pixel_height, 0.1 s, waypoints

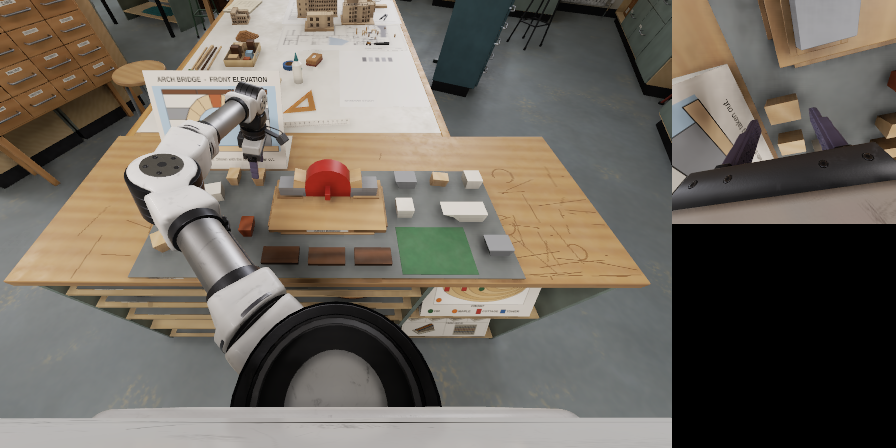R -250 559 617, -17 99 0, -1 0 -100, 68. Base. Head 0 55. Camera 634, 0 82 57, 100 0 0

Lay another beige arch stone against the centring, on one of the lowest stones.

R258173042 B500500500
